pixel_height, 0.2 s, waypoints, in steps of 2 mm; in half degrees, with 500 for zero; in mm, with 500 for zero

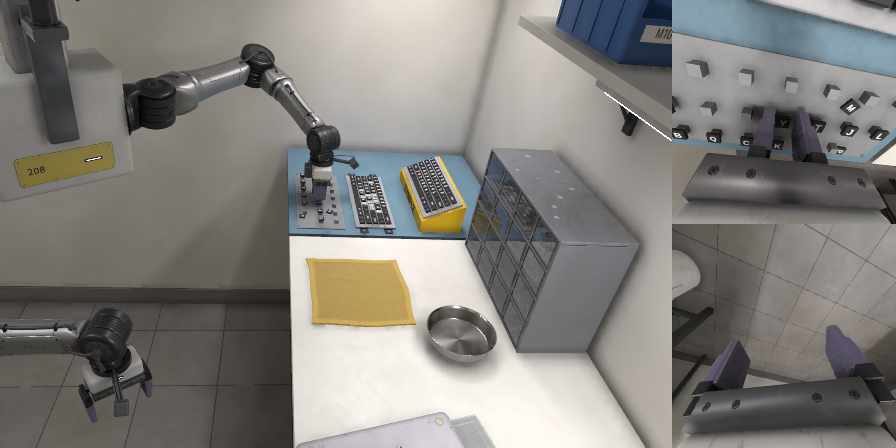R -341 896 672, 0 100 0, -79 0 -61, 94. L 24 814 1379, 0 100 0, 9 0 -100, 24. Camera 1591, 5 55 83, 100 -9 0

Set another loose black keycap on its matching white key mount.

R118398347 L318192388500500500476
